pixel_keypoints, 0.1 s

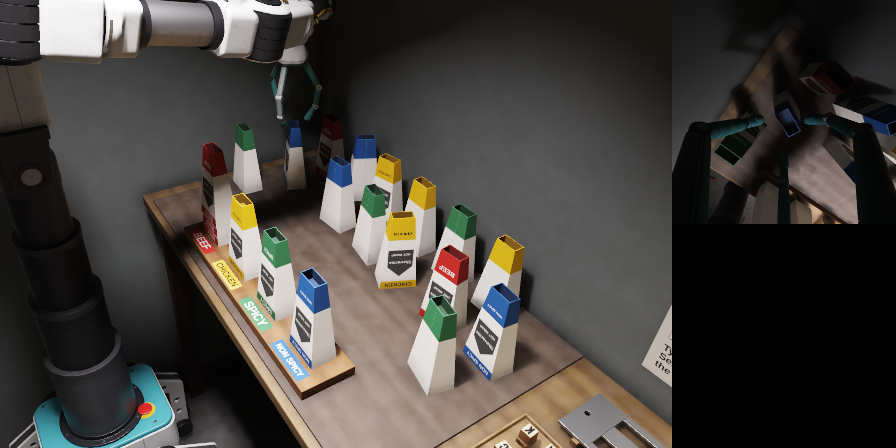R -115 -268 1446, -4 82 57, 67 45 -59, 69, tips 0 -41 199, 36 21 199, -35 20 199. Base. Camera 1616, 3 -82 -58

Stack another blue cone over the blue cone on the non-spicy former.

R455272505443331507467350504t500501500i500500500m500500500 B500500500
